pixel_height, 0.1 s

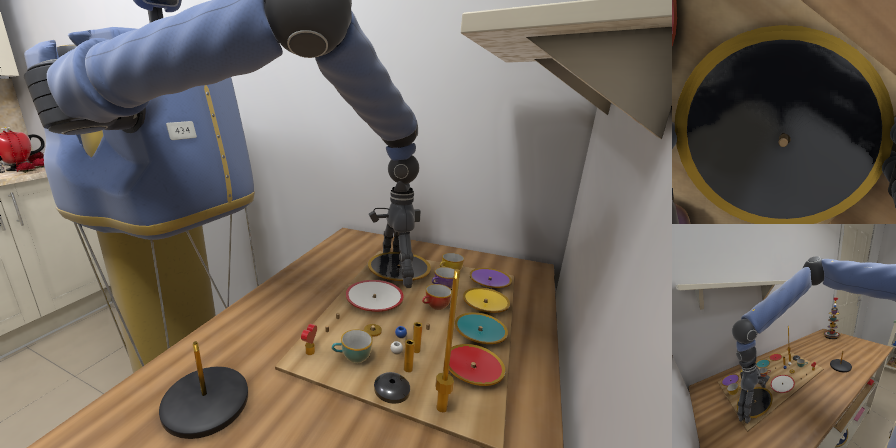R 166 449 897, 0 100 0, -8 0 100, 152, tips 0 -95 175, 15 92 177, -15 92 177. Base. Camera 475, 0 35 94, 100 1 0

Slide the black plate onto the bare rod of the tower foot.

R398263025500500500498t500503500i500499501m500499501 B500500500
